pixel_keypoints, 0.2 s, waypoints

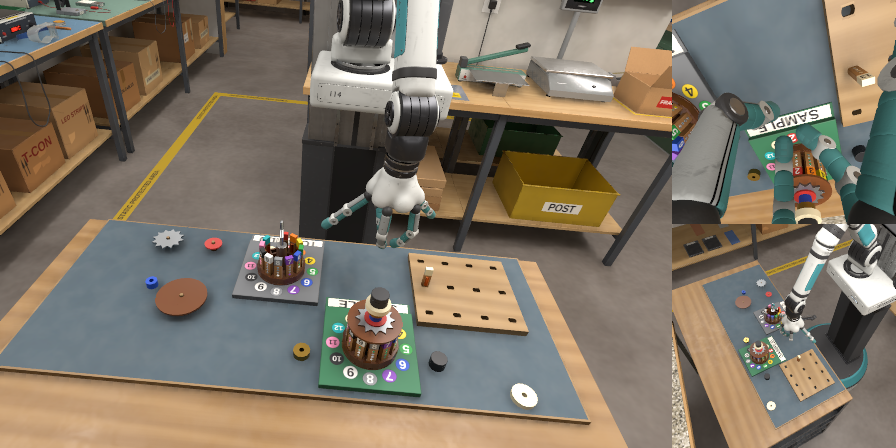R 97 24 812, -9 79 61, 26 61 -75, 23, tips 0 -20 147, 113 -37 129, 12 16 147, -11 16 147, -112 -37 129. Base. Camera 639, 8 -79 -60

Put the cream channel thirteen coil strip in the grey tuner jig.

R586457510571523506576542510t500500500i500500500m500500500r500500500l501501500 B500500500
